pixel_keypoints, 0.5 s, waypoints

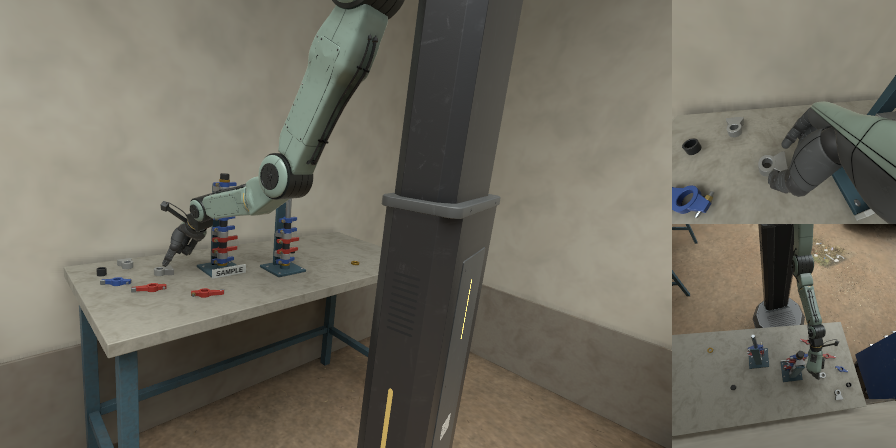R -532 108 1202, -55 83 9, -18 -23 96, 27, tips 19 24 149, 20 89 150, 8 52 89, -13 49 80. Base. Camera 1205, 9 -97 -21

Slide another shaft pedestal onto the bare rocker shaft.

R345515504323566499327557506t500500500i500499500m500500500r500500500 B500500500
